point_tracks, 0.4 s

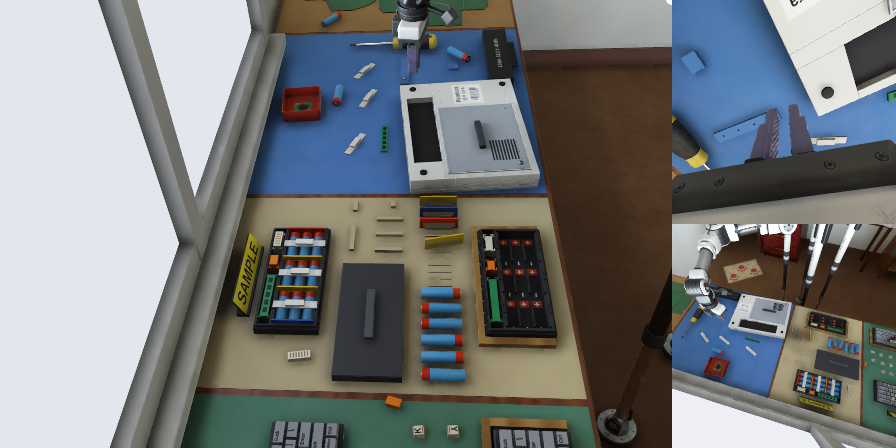R 176 -359 1582, 9 72 69, -26 68 -68, 13. Base. Camera 1679, -8 -72 -69
0: (412.6, 14.5, 1.499)
1: (414.4, 59.9, 1.593)
2: (411.7, 67.7, 1.571)
base: (0.000, 0.000, 0.000)

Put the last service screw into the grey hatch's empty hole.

0: (402.8, 22.0, 1.549)
1: (403.9, 65.5, 1.644)
2: (403.6, 73.2, 1.620)
